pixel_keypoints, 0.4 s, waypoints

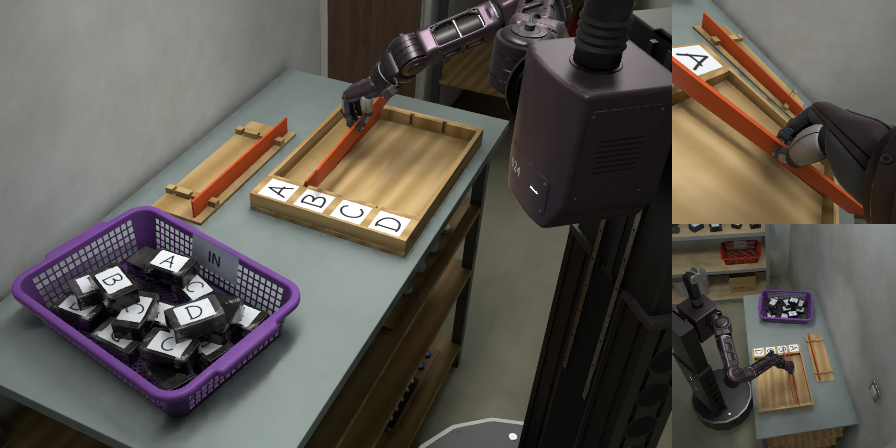R 42 -202 1605, -3 79 61, -90 -28 32, 1, tips 13 32 105, 18 45 105, 4 46 104, -10 47 102, -23 48 92. Base. Camera 924, 1 -79 -61

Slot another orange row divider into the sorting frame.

R547272500547352500540350499t500509497i499495498m500497499r500500500l500500500 B500500500
